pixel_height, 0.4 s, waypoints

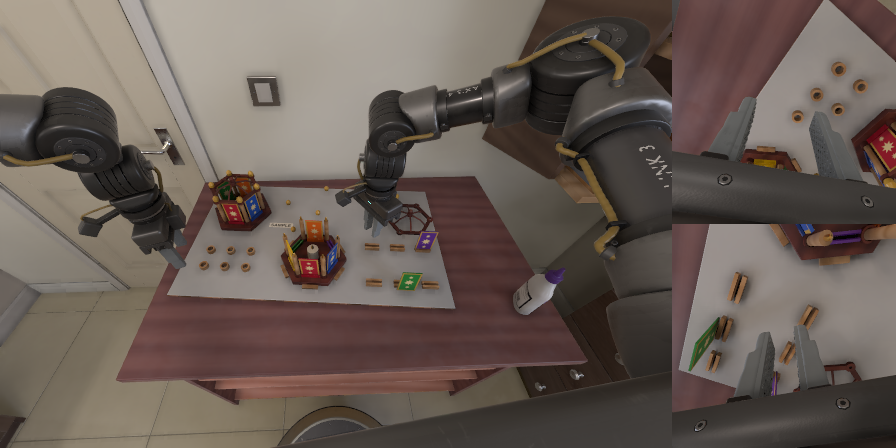R 91 501 426, -1 100 0, -57 -1 82, 20. L -334 458 324, 0 100 0, -33 1 94, 50. Base. Camera 663, 0 75 66, 100 0 0

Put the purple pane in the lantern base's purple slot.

R415225136499554500500 L178251205500500500500 B500500500
